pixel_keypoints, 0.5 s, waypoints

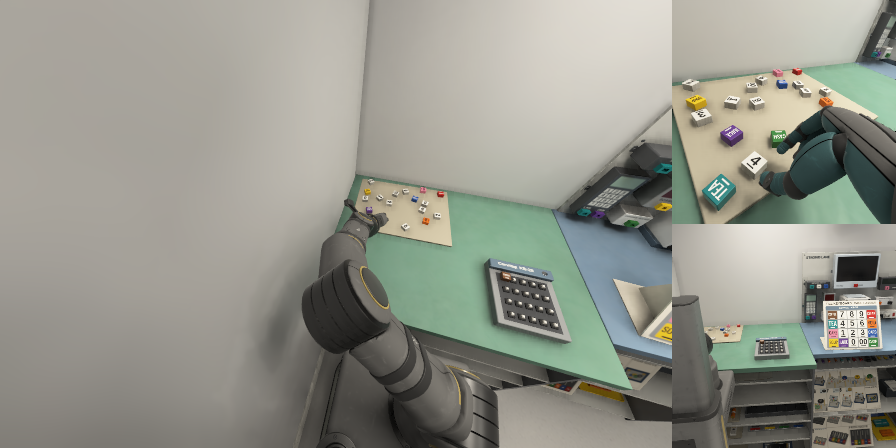R 122 -8 777, -17 11 98, 95 -23 19, 16, tips 13 20 104, 13 59 106, 5 37 62. Base. Camera 637, 0 -64 -77

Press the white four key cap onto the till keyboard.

R547487501528497499541492502t500500500i500500500m500500500 B500501500
